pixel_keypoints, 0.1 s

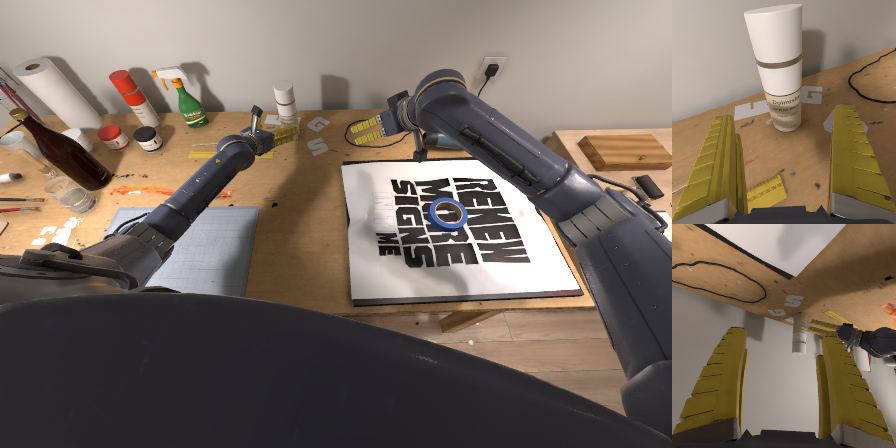R 100 -252 689, -37 -15 92, -85 45 -27, 88. L -204 -342 925, 35 -60 72, 93 31 -19, 110. Head 15 59. Camera 709, 0 -52 -86

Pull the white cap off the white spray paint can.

R564340500552346499521365502 L424371503457359504427347502
